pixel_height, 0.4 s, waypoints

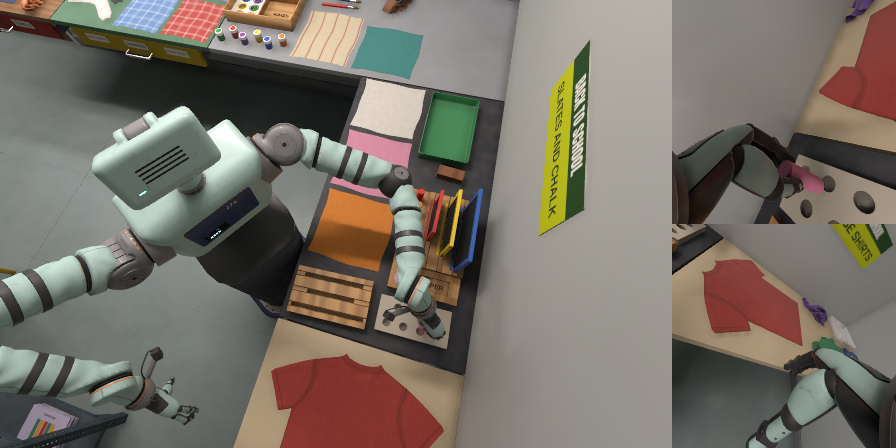R -441 877 -121, -8 99 9, 66 12 -74, 81, tips 13 -10 103, 18 89 104, 3 90 105. L 193 925 42, 1 100 0, -71 1 70, 15, tips 12 -23 105, 18 -51 106, 3 -51 105. Base. Camera 1049, -6 93 36, 100 6 0

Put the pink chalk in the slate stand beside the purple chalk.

R182395173 L416299131500499501485t503487497i499509497m501503499 B500500500
